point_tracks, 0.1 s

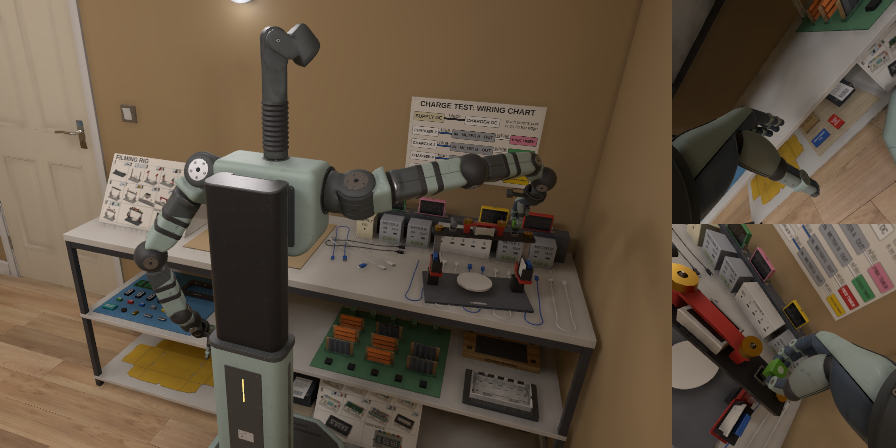R 575 -4 1511, -8 92 39, 12 -38 92, 17, tips 13 25 104, 20 54 105, 6 54 105, -8 37 46. L -428 438 1684, -1 91 41, -32 38 -87, 81, tips 13 10 103, 18 -89 104, 3 -90 105, -11 -90 102. Base. Camera 1620, 3 -92 -40
0: (525.0, 186.0, 1.464)
1: (517.4, 224.1, 1.494)
2: (514.8, 219.7, 1.528)
3: (0.013, 0.025, 0.104)
4: (0.020, 0.054, 0.105)
5: (0.006, 0.054, 0.105)
6: (-0.008, 0.037, 0.046)
10: (211.0, 318.6, 1.636)
11: (206.2, 355.7, 1.641)
12: (221.6, 338.4, 1.728)
13: (0.013, 0.010, 0.103)
14: (0.018, -0.089, 0.104)
15: (0.003, -0.090, 0.105)
16: (-0.011, -0.090, 0.102)
base: (0.000, 0.000, 0.000)

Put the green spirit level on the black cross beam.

0: (524.2, 187.2, 1.464)
1: (516.8, 224.3, 1.501)
2: (515.3, 221.6, 1.522)
3: (0.015, 0.042, 0.098)
4: (0.019, 0.046, 0.102)
5: (0.005, 0.046, 0.102)
6: (-0.008, 0.036, 0.047)
10: (210.9, 318.7, 1.636)
11: (206.1, 355.7, 1.641)
12: (221.5, 338.4, 1.728)
